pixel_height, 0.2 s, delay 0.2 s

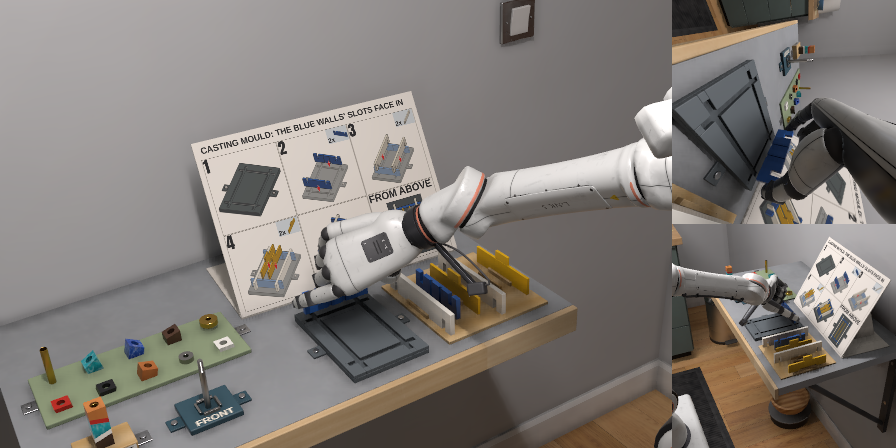R -55 742 1185, -36 66 66, -88 -1 -48, 75, tips 21 2 177, 22 134 179, 9 62 93, -14 57 84, -30 56 78. Camera 803, -4 47 88, 100 8 0

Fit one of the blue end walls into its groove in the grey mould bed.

R336289055503499500485t500512501i500489502m500500501r500500500l501500500
